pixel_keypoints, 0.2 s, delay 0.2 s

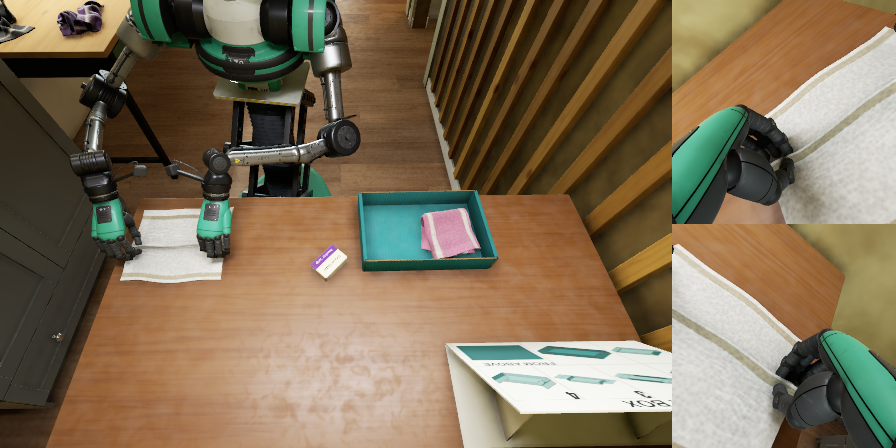R -511 53 871, 8 55 83, 12 82 -56, 10, tips 17 43 118, 20 65 123, 4 72 123, -13 73 122, -27 75 110. L -314 49 873, -10 55 83, 6 -83 56, 7, tips 17 -45 117, 21 -63 123, 4 -71 123, -13 -73 121, -27 -74 109. Base. Camera 774, 0 -55 -84

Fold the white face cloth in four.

R272490500303520503301539498t498493504i500499501m500494501r500490500l500490500 L368487500382510513375544487t497531507i500485503m500492503r500495500l500497500 B500500500
